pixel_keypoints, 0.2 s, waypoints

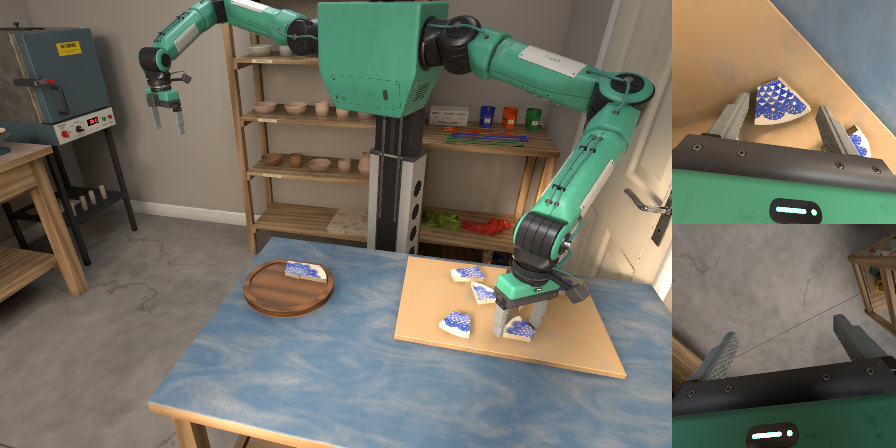R -548 -316 1350, 1 88 48, 83 27 -50, 110. L 363 203 826, 1 88 48, -95 15 -26, 78. Base. Camera 611, -1 -88 -48

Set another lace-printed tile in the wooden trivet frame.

R326299500321351500346360500 L692577501658658501699642501 B500500500
